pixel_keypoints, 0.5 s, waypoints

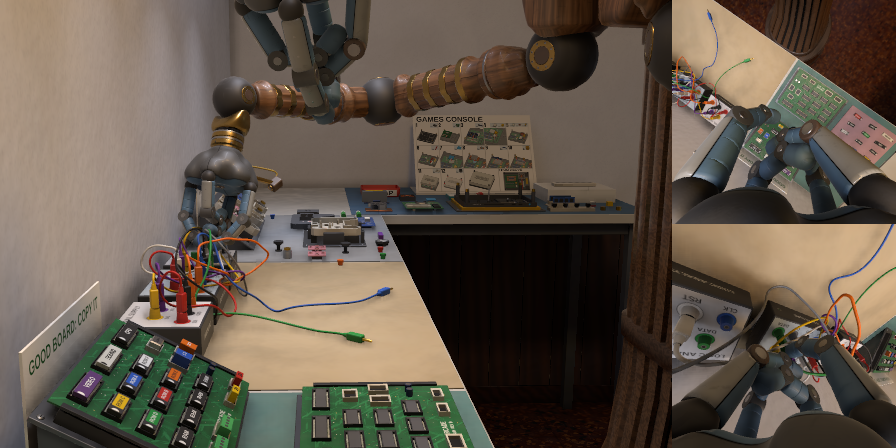R -221 38 1374, -11 96 -25, -22 -27 -94, 0, tips 0 21 147, 10 6 172, 0 -24 106, -10 7 173. L -10 -129 801, 21 86 47, 97 -11 -22, 0, tips 0 -20 148, 20 0 179, 0 24 107, -20 0 179. Base. Camera 383, 0 -98 -18

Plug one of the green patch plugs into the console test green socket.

R385461503378559504374555504t500505494i482493489m500499508r518493489 L461144500496312500478316500t500494495i500500500m500501507r500500499 B500500500
